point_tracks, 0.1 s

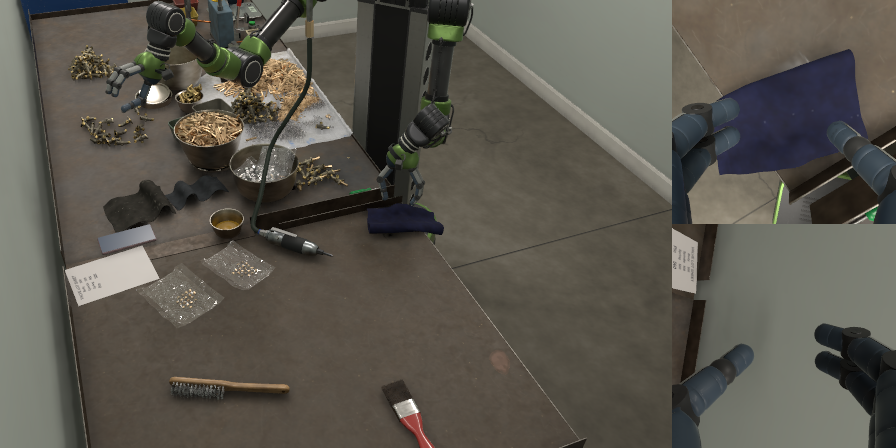R -543 -315 1741, -57 76 -32, -21 -51 -83, 45, tips 0 -32 145, 12 31 146, -12 31 146. L 180 -76 1956, -4 93 35, -95 -15 28, 66, tips 0 42 145, 12 -41 147, -12 -41 147. Camera 1286, 2 -77 -64
0: (150.4, 65.1, 1.779)
1: (125.2, 106.3, 1.768)
2: (112.9, 89.1, 1.714)
3: (0.000, -0.032, 0.145)
4: (0.012, 0.031, 0.146)
5: (-0.012, 0.031, 0.146)
10: (401.8, 154.9, 1.914)
11: (384.0, 194.0, 1.968)
12: (413.5, 198.2, 1.944)
13: (0.000, 0.042, 0.145)
14: (0.012, -0.041, 0.147)
15: (-0.012, -0.041, 0.147)

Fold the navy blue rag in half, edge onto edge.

0: (150.3, 65.2, 1.779)
1: (125.2, 106.4, 1.769)
2: (112.8, 89.1, 1.714)
4: (0.012, 0.031, 0.147)
5: (-0.012, 0.031, 0.147)
10: (402.4, 157.6, 1.908)
11: (383.3, 195.5, 1.967)
12: (413.3, 199.9, 1.950)
